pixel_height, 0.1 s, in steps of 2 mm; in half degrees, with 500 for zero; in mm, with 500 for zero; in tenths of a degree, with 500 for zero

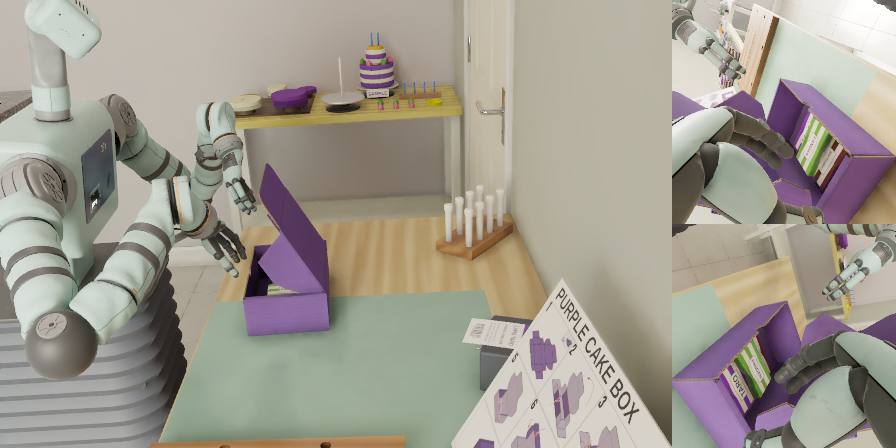R -224 565 1163, 44 90 1, -1 0 100, 46, tips 13 10 105, 17 68 106, 3 68 105. L -228 565 1450, 43 90 0, -1 0 100, 46, tips 13 -10 104, 18 -68 105, 4 -69 105. Base. Camera 1533, -3 40 92, 100 8 0

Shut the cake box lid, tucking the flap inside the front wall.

R233266487499507505518t500488500i500512500m500512500 L256196485500499500501t500501500i500498500m500498500 B500500500
